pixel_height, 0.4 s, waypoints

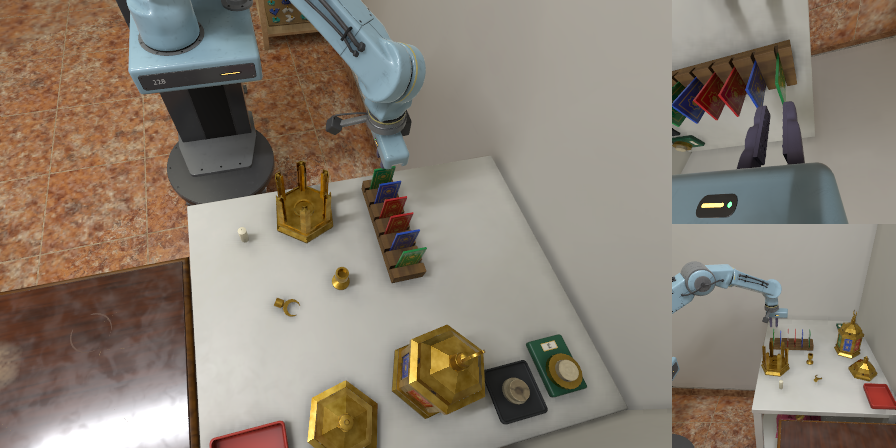R 119 566 467, 9 100 2, -22 0 98, 16. Camera 707, 4 88 48, 100 -5 0

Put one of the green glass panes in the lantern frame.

R381166101500499500500
